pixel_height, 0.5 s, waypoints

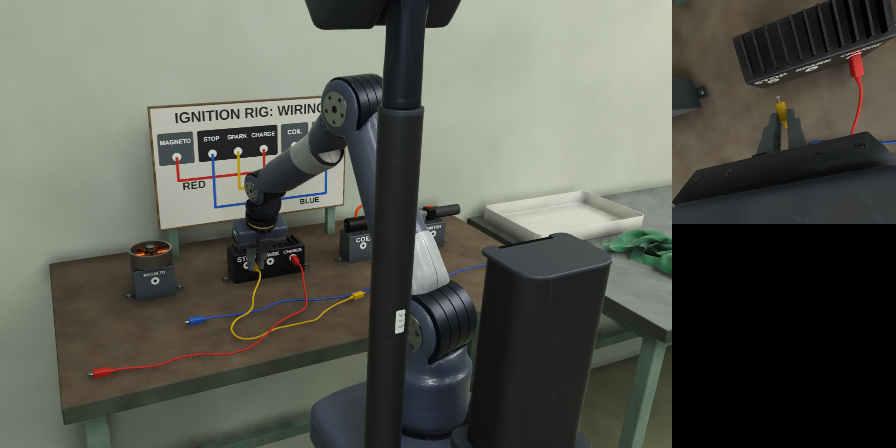R -171 614 1296, -15 94 31, 91 1 42, 12. Base. Camera 688, 1 37 93, 100 -2 0

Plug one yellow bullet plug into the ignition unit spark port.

R274262058500500500488 B500500500
